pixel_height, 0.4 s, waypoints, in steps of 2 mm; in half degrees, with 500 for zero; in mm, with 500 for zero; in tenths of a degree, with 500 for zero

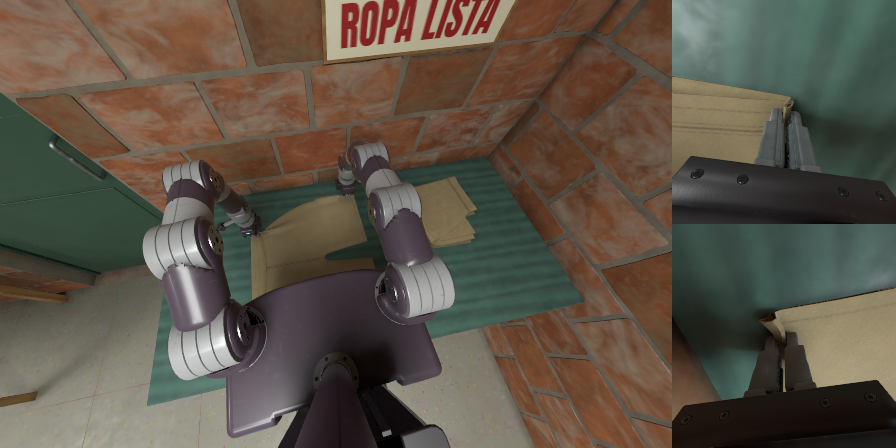R 44 859 591, 0 100 1, 19 1 -98, 10. L -333 858 400, 0 100 1, -19 -1 98, 8. Base. Camera 1653, 0 89 46, 100 0 0

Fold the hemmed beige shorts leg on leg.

R345196396500500500495 L256234396499500500501 B500500500
